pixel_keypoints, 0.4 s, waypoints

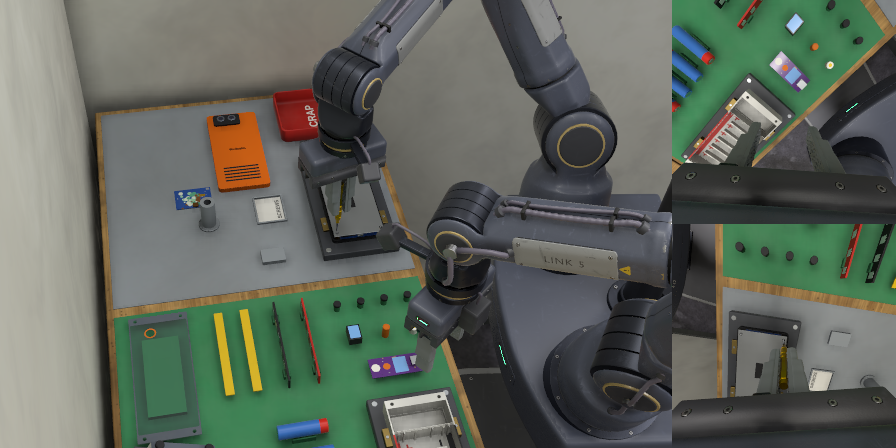R 5 -29 1339, -4 67 74, -90 30 -32, 7. L 127 148 1150, -4 67 74, 64 -55 53, 54. Base. Camera 1069, 4 -67 -74

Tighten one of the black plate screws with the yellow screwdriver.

R507377501505460503503476499 L615588500
